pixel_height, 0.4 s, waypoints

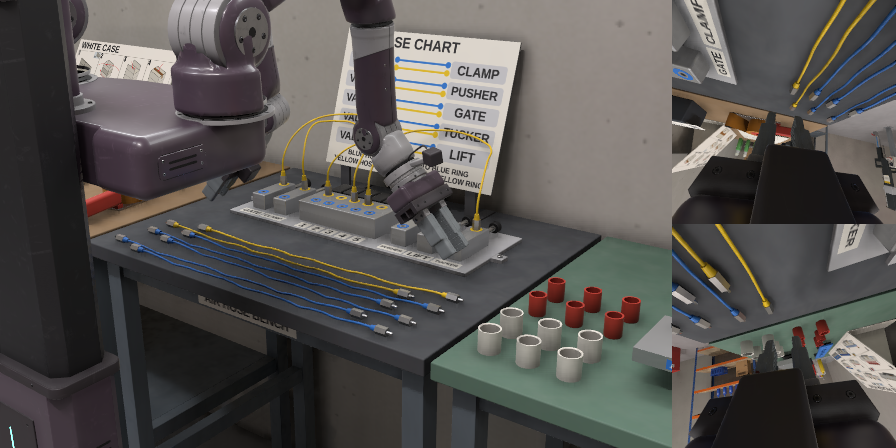R 177 531 1330, 52 75 -40, 68 -8 73, 24. L -248 532 1657, -52 77 38, -55 4 -84, 24. Base. Camera 621, -1 34 94, 100 2 0

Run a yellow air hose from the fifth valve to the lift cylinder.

R448265062486490496500 L203203061504507513500 B500500500
